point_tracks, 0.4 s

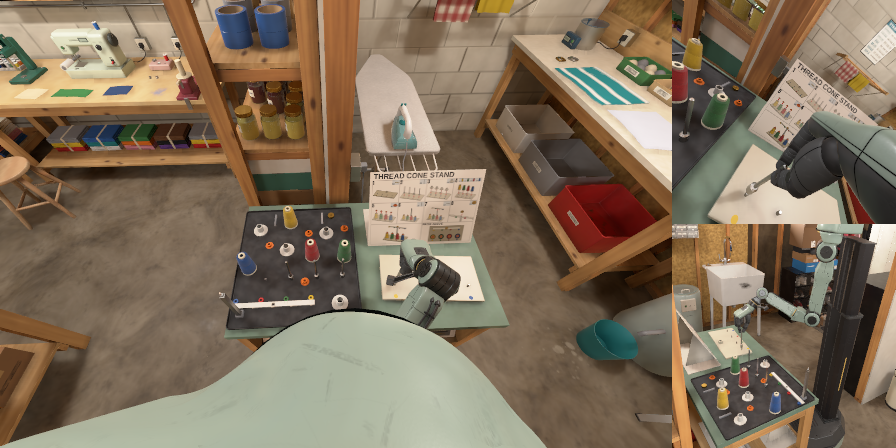R 217 134 847, 1 52 86, 6 -86 51, 0, tips 22 43 149, 22 65 151, 8 54 76, -14 51 68. Base. Head 12 54. Camera 1747, 0 -58 -81
0: (411.8, 248.7, 0.744)
1: (402.9, 267.8, 0.842)
2: (402.4, 262.0, 0.852)
3: (0.022, 0.043, 0.149)
4: (0.022, 0.065, 0.151)
5: (0.008, 0.054, 0.076)
6: (-0.014, 0.051, 0.068)
base: (0.000, 0.000, 0.000)
head: (0.201, 0.949)

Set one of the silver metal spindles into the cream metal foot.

0: (411.2, 249.9, 0.746)
1: (402.5, 268.9, 0.843)
2: (402.0, 262.9, 0.854)
3: (0.022, 0.056, 0.145)
4: (0.024, 0.051, 0.146)
6: (-0.014, 0.052, 0.068)
